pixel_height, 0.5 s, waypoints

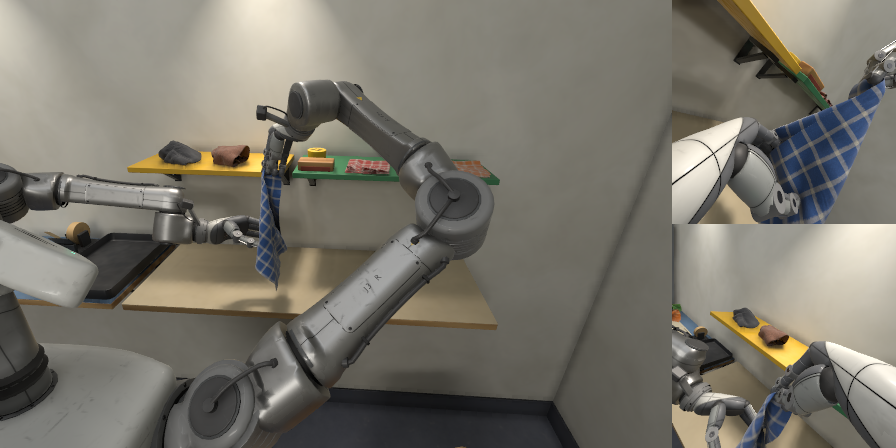R -152 230 792, -32 94 12, -27 -21 94, 0, tips 19 54 132, 28 59 137, 6 47 131, -12 51 132. L -173 407 779, 89 22 -40, -40 -4 -91, 47, tips 13 -19 134, 25 -82 136, 6 -83 136, -11 -83 131. Base. Camera 622, 1 42 91, 100 -2 0

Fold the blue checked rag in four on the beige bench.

R269169391t503529483i492474488m500497498 L257237217506508501499t500499500i500500500m500500500r500500500 B500500500
